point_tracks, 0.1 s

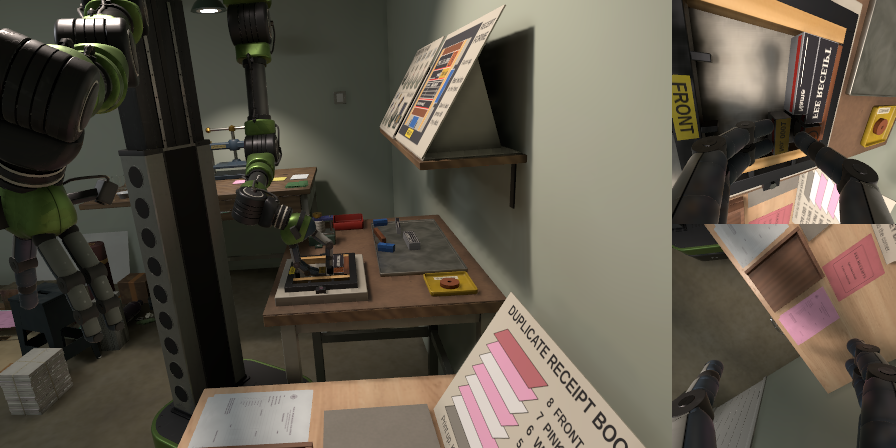R -296 91 470, 7 95 29, 86 9 -50, 126, tips 0 -75 146, 12 74 147, -12 74 147. L -38 108 1097, 50 83 24, 87 -48 -15, 21, tips 0 20 145, 12 -19 146, -12 -19 147. Base. Camera 473, -7 -96 -29
0: (31.0, 200.0, 0.435)
1: (27.3, 295.9, 0.506)
2: (101.4, 320.9, 0.433)
3: (0.000, -0.075, 0.146)
4: (0.012, 0.074, 0.147)
5: (-0.012, 0.074, 0.147)
10: (295.4, 226.3, 1.068)
11: (327.2, 261.9, 1.094)
12: (313.1, 269.4, 1.100)
13: (0.000, 0.020, 0.145)
14: (0.012, -0.019, 0.146)
15: (-0.012, -0.019, 0.147)
base: (0.000, 0.000, 0.000)

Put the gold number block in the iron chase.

0: (31.0, 199.7, 0.435)
1: (27.3, 295.6, 0.507)
2: (101.3, 320.5, 0.433)
10: (300.3, 226.1, 1.069)
11: (331.9, 261.7, 1.094)
12: (317.8, 269.3, 1.101)
15: (-0.012, -0.018, 0.146)
